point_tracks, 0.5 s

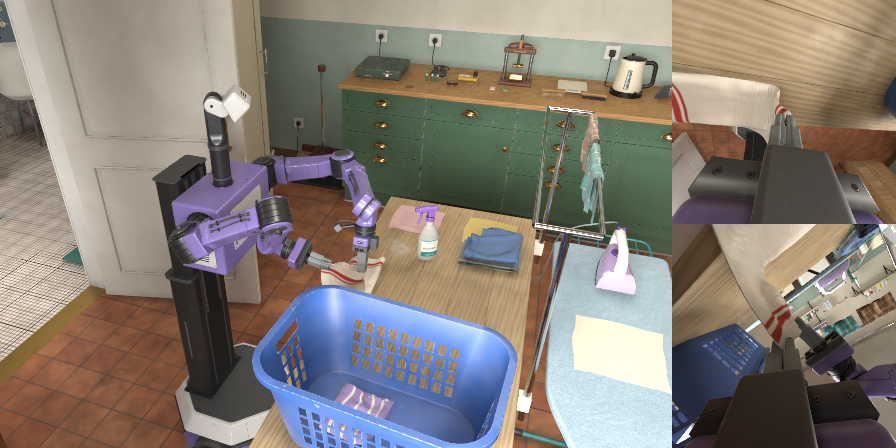R -30 133 1850, 92 34 -19, 39 -79 47, 6. L 85 142 1833, -6 93 37, -33 33 -88, 2. Base. Camera 2032, -1 -85 -53
0: (292.9, 250.4, 1.873)
1: (324.3, 266.6, 1.844)
2: (327.5, 260.0, 1.857)
10: (363.6, 232.6, 1.789)
11: (359.9, 267.8, 1.824)
12: (361.9, 265.1, 1.843)
base: (0.000, 0.000, 0.000)

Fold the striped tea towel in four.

0: (298.6, 240.9, 1.904)
1: (331.6, 253.3, 1.886)
2: (333.3, 248.6, 1.906)
10: (370.1, 219.7, 1.842)
11: (365.6, 254.9, 1.869)
12: (367.7, 252.4, 1.892)
